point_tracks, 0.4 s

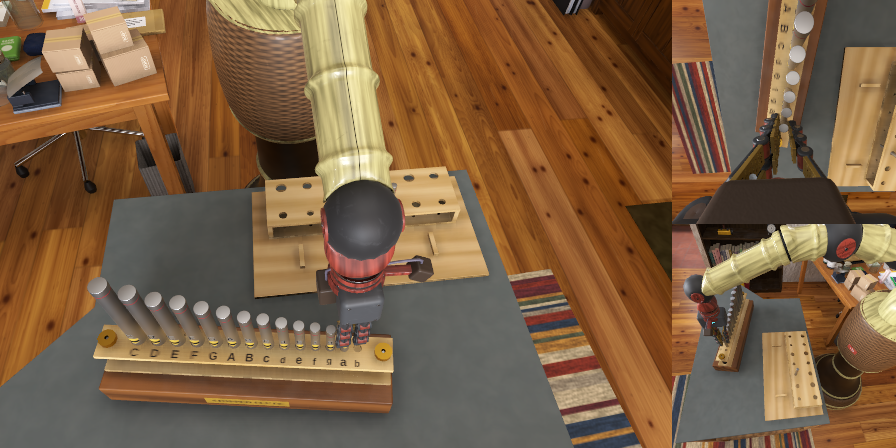R 21 157 711, -2 58 81, -16 -80 57, 12. Camera 860, 2 -59 -81
0: (353.1, 291.3, 0.614)
1: (350.8, 339.2, 0.702)
2: (346.9, 319.2, 0.720)

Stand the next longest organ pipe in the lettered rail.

0: (352.3, 294.3, 0.621)
1: (349.6, 337.9, 0.713)
2: (347.2, 325.4, 0.724)
